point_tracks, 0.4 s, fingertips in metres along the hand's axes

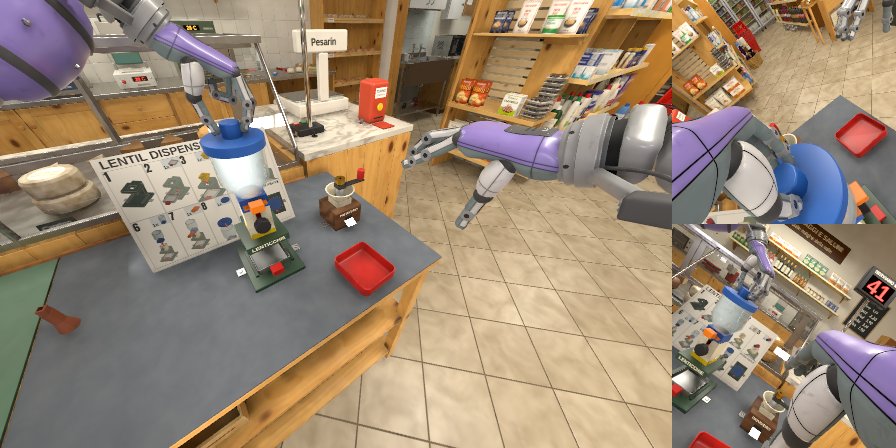R 148 -51 332, -31 43 85, -57 -80 19, 96, tips 15 -12 123, 21 106 124, 4 106 125, -13 107 122. L -188 -175 396, 0 75 66, -87 32 -36, 30, tips 14 -23 124, 25 -68 126, 6 -68 125, -10 -42 57. Base. Head 0 41. Camera 498, 0 -75 -66
0: (515.9, 123.6, 0.230)
1: (461.7, 220.0, 0.320)
2: (410.0, 159.8, 0.343)
3 thumb: (0.015, -0.012, 0.123)
4 index: (0.021, 0.106, 0.124)
5 middle: (0.004, 0.106, 0.125)
6 ring: (-0.013, 0.107, 0.122)
10: (202.2, 35.5, 0.317)
11: (213.5, 126.3, 0.387)
12: (243.3, 121.7, 0.405)
13 thumb: (0.014, -0.023, 0.124)
14 index: (0.025, -0.068, 0.126)
15 middle: (0.006, -0.068, 0.125)
16 ring: (-0.010, -0.042, 0.057)
base: (0.000, 0.000, 0.000)
head: (-0.002, 0.721)

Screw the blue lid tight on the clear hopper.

0: (515.7, 123.5, 0.230)
1: (461.6, 220.0, 0.320)
2: (409.9, 159.7, 0.343)
10: (202.1, 35.0, 0.317)
11: (217.1, 129.3, 0.374)
12: (238.7, 118.6, 0.418)
13 thumb: (0.015, -0.018, 0.124)
14 index: (0.025, -0.075, 0.126)
15 middle: (0.006, -0.075, 0.125)
16 ring: (-0.010, -0.041, 0.060)
